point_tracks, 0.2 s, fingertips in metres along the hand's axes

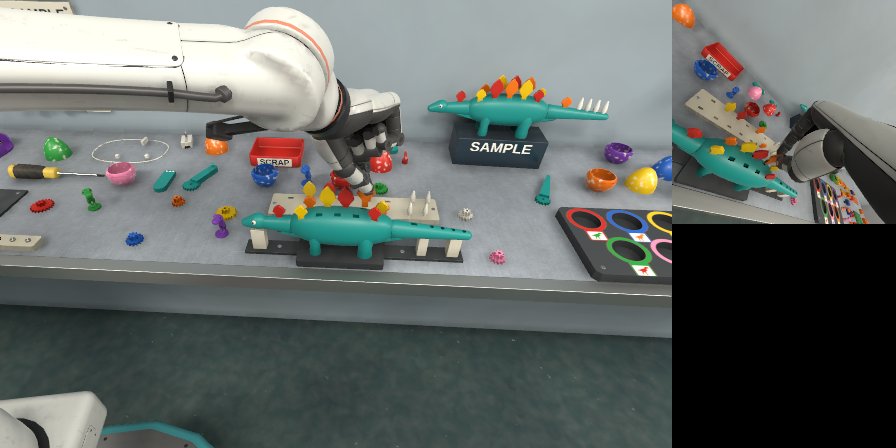R 44 -67 612, 33 65 68, 22 -76 62, 0, tips 17 59 175, 23 77 178, 9 64 89, -15 61 79, -31 59 72. Base. Camera 491, 1 -76 -65
0: (338.2, 116.7, 0.530)
1: (362.0, 184.9, 0.606)
2: (364.2, 176.2, 0.618)
3 thumb: (0.017, 0.059, 0.175)
4 index: (0.023, 0.077, 0.178)
5 middle: (0.009, 0.064, 0.089)
6 ring: (-0.015, 0.061, 0.079)
7 little: (-0.031, 0.059, 0.072)
base: (0.000, 0.000, 0.000)

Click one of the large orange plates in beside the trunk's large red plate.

0: (337.8, 119.3, 0.533)
1: (361.5, 186.9, 0.608)
2: (363.7, 178.2, 0.620)
3 thumb: (0.027, 0.102, 0.153)
4 index: (0.033, 0.034, 0.153)
6 ring: (-0.015, 0.062, 0.079)
7 little: (-0.030, 0.059, 0.072)
